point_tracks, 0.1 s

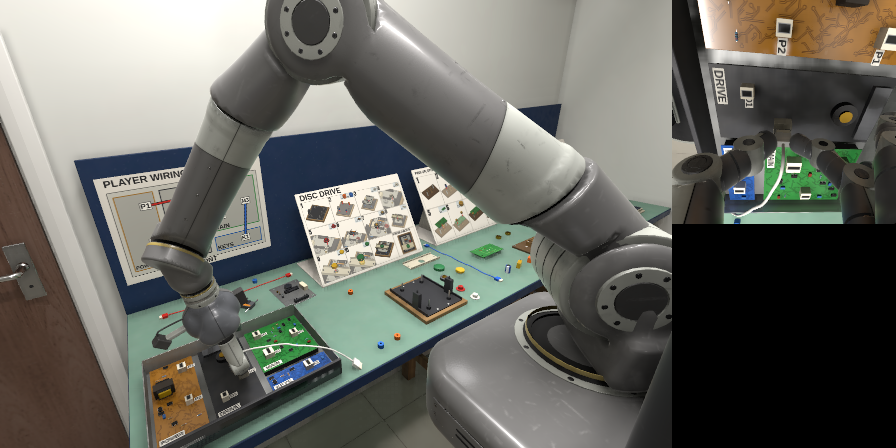R -200 274 673, 19 84 51, -56 -34 76, 11, tips 0 -19 175, 30 102 174, 0 16 177, -30 95 176. Base. Camera 1380, -5 -93 -37
0: (214.1, 317.4, 0.611)
1: (238.9, 363.4, 0.661)
2: (233.8, 353.3, 0.685)
3: (0.000, -0.019, 0.175)
4: (0.030, 0.102, 0.174)
5: (0.000, 0.016, 0.177)
6: (-0.030, 0.095, 0.176)
base: (0.000, 0.000, 0.000)

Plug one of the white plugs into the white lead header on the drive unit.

0: (215.8, 318.0, 0.614)
1: (239.6, 361.9, 0.668)
2: (236.3, 355.5, 0.684)
3: (0.000, 0.000, 0.166)
4: (0.030, 0.108, 0.170)
5: (0.000, -0.012, 0.164)
